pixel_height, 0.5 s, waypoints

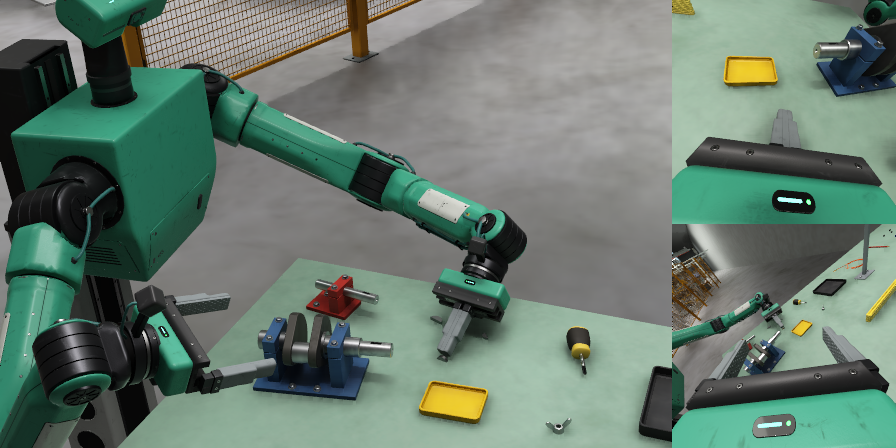R -171 650 920, 79 29 55, 49 24 -84, 110. L 96 900 1201, -50 52 -69, -81 0 59, 0. Camera 918, -4 48 87, 100 9 0

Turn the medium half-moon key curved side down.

R240333268500500500500 L441348022500500500515
